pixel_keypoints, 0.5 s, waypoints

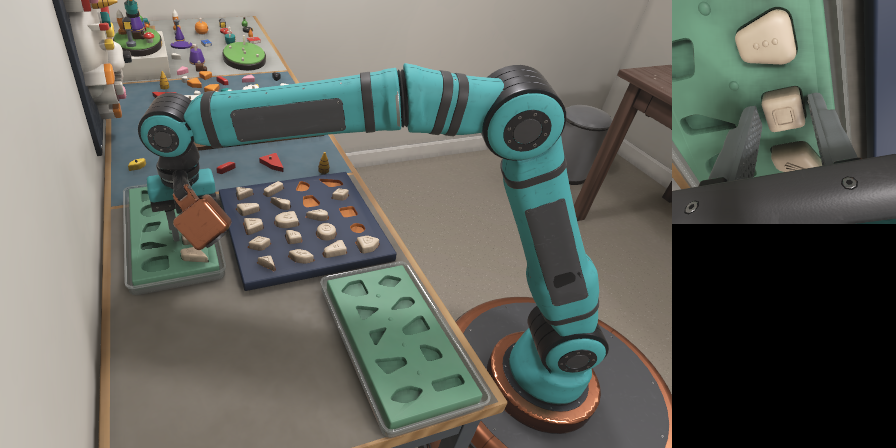R -278 14 941, -5 77 63, 94 -17 28, 39. Base. Camera 673, 6 -77 -64

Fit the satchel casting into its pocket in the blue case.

R346434503348513509359510497 B500500500
